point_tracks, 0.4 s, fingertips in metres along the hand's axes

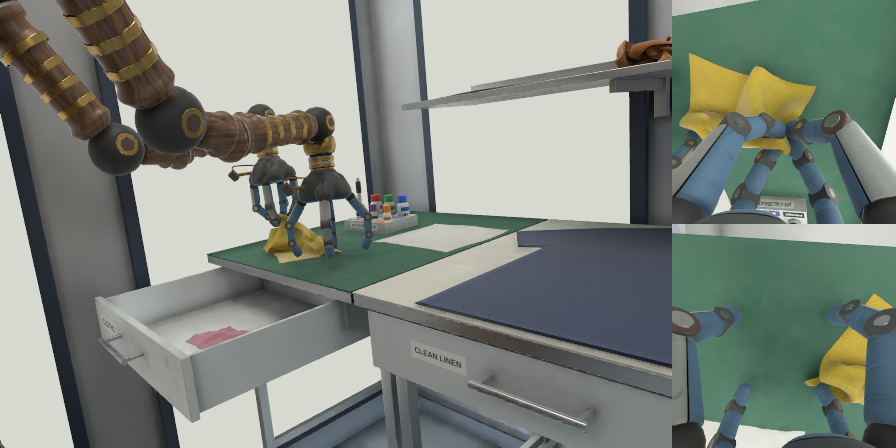R -11 51 1163, 12 99 8, 4 -9 100, 139, tips 0 -79 179, 79 0 179, 0 79 179, -79 0 179. L -152 -7 1361, 18 98 8, -96 16 23, 5, tips 0 14 174, 12 2 173, -1 -10 173, -9 1 172. Base. Camera 1083, -11 -98 -17
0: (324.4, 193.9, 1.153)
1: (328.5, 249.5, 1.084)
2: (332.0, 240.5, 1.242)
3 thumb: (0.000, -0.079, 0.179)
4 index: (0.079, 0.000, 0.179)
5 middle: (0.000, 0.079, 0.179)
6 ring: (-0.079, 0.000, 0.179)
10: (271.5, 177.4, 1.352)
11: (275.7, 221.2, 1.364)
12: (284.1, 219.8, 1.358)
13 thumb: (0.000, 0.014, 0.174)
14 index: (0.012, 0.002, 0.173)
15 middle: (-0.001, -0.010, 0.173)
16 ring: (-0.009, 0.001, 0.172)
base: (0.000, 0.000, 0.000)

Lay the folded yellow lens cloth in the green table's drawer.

0: (324.7, 198.6, 1.154)
1: (328.8, 254.5, 1.085)
2: (332.2, 244.8, 1.244)
3 thumb: (0.000, -0.080, 0.179)
5 middle: (0.000, 0.080, 0.179)
10: (271.5, 177.5, 1.352)
11: (276.5, 221.1, 1.364)
12: (283.3, 219.9, 1.359)
13 thumb: (0.000, 0.002, 0.166)
14 index: (-0.008, 0.000, 0.159)
15 middle: (0.000, 0.009, 0.160)
16 ring: (0.009, 0.000, 0.160)
